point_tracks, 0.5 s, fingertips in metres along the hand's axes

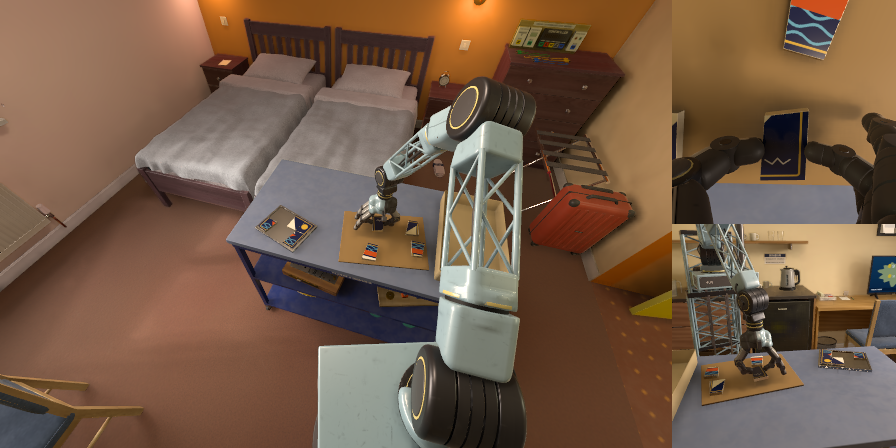R 186 -3 1180, -2 63 78, -99 -10 5, 41, tips 0 -33 159, 30 95 177, 0 32 161, -30 94 177. Base. Camera 1801, 0 -63 -78
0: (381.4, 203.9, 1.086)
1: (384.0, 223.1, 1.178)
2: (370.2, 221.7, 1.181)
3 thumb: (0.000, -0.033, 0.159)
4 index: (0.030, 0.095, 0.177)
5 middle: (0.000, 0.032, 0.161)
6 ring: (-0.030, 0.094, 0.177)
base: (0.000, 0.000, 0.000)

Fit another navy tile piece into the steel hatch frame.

0: (350.9, 198.4, 1.091)
1: (354.2, 218.4, 1.181)
2: (344.0, 216.1, 1.188)
3 thumb: (0.000, -0.023, 0.154)
5 middle: (0.000, 0.015, 0.153)
